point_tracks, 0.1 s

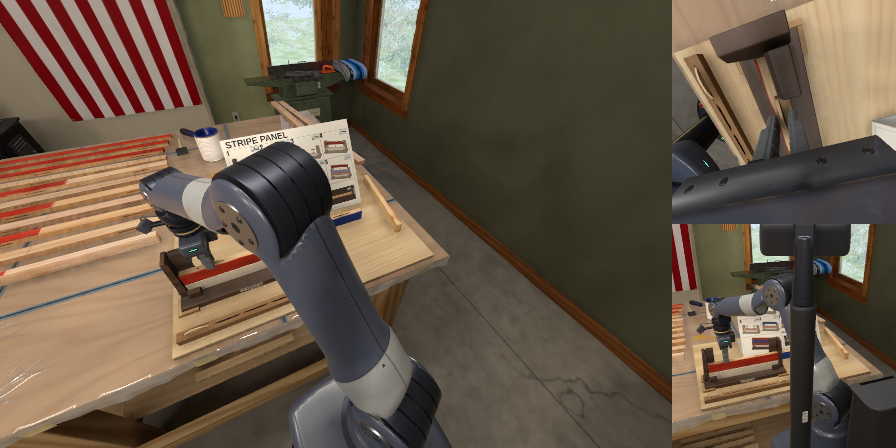R -319 94 632, 0 71 70, -41 -64 65, 14. Base. Camera 628, 0 -71 -70
0: (188.7, 227.1, 0.548)
1: (208.7, 265.6, 0.621)
2: (207.6, 255.7, 0.643)
base: (0.000, 0.000, 0.000)

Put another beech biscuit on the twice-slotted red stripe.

0: (188.2, 226.3, 0.545)
1: (208.4, 265.1, 0.618)
2: (207.4, 255.2, 0.640)
